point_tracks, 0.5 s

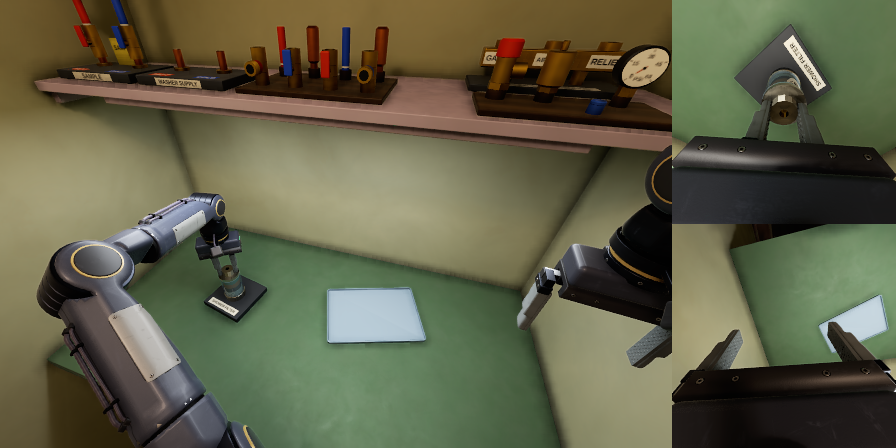R 308 142 352, 0 80 60, -91 -25 33, 110. L -323 134 827, 0 79 61, -95 18 -24, 32. Base. Camera 741, 0 -80 -60
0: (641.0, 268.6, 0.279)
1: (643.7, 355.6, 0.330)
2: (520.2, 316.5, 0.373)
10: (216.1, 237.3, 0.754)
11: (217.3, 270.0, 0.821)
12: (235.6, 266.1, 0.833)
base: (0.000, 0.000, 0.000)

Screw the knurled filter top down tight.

0: (641.5, 268.9, 0.279)
1: (643.9, 355.8, 0.330)
2: (520.3, 316.6, 0.373)
10: (216.1, 237.8, 0.753)
11: (223.2, 264.4, 0.839)
12: (230.3, 272.8, 0.812)
